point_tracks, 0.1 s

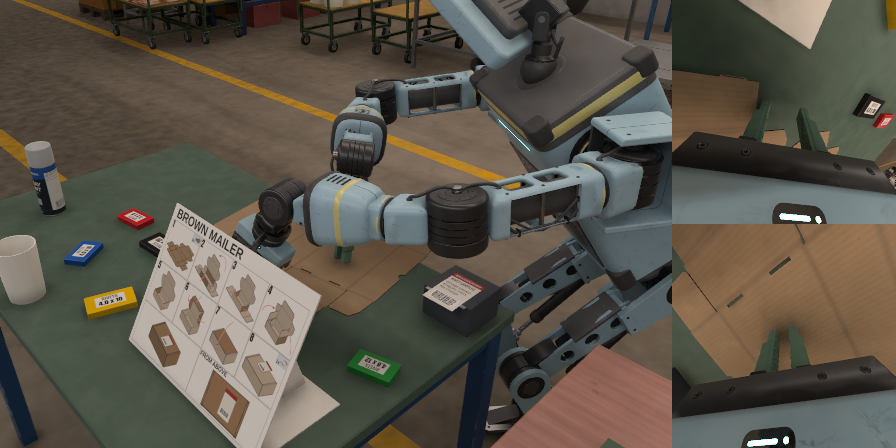R 14 65 1307, -12 94 31, -56 -32 76, 15. L -173 104 1226, -40 69 61, -73 -64 24, 38. Base. Camera 727, 0 -87 -50
0: (349.1, 199.1, 1.270)
1: (346.5, 257.1, 1.294)
2: (337.0, 251.1, 1.321)
10: (267.1, 234.4, 1.154)
11: (236.3, 266.2, 1.233)
12: (257.2, 285.8, 1.219)
base: (0.000, 0.000, 0.000)

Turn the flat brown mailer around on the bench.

0: (348.5, 200.7, 1.273)
1: (346.3, 258.5, 1.297)
2: (336.7, 252.4, 1.324)
10: (274.7, 241.6, 1.138)
11: (243.6, 277.8, 1.212)
12: (268.1, 295.5, 1.200)
